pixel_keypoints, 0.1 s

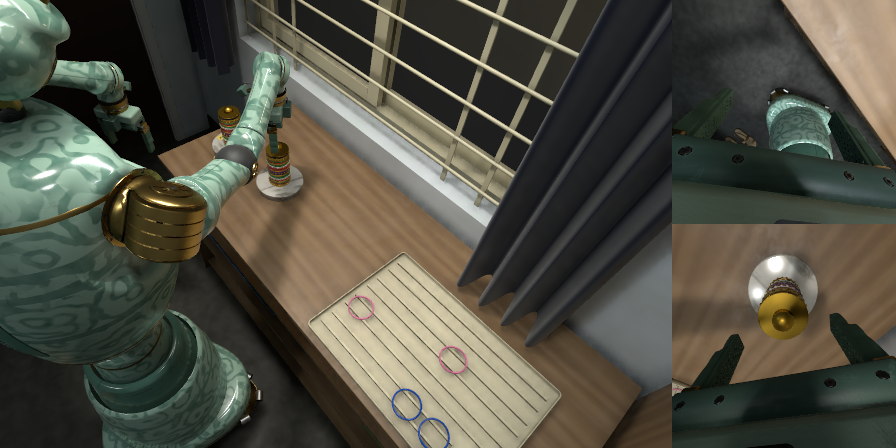R -170 -251 1188, -5 62 79, 3 -79 62, 100. L -587 -233 1192, -5 62 79, 96 23 -13, 110. Base. Camera 980, 5 -62 -78

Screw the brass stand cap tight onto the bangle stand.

R436292467440369468438329470 L281326500 B500500500
